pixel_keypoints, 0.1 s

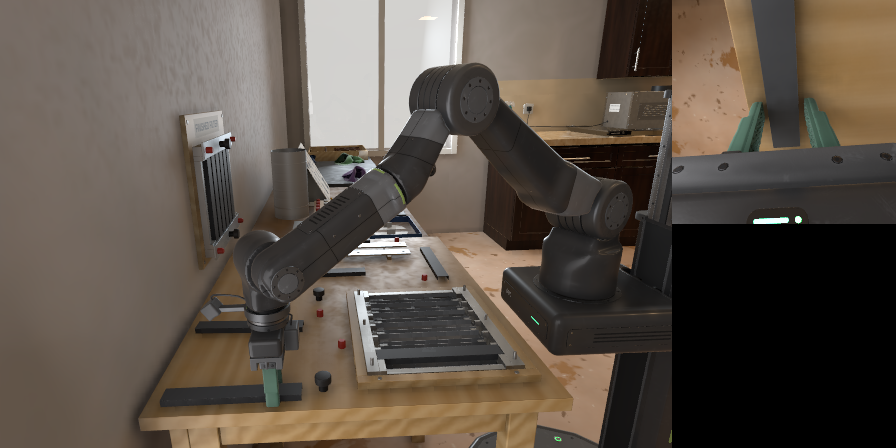R -100 266 686, 3 96 29, -4 -29 96, 40. Base. Camera 464, -3 -96 -29

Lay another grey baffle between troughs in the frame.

R432645500437749529439736473 B500500500
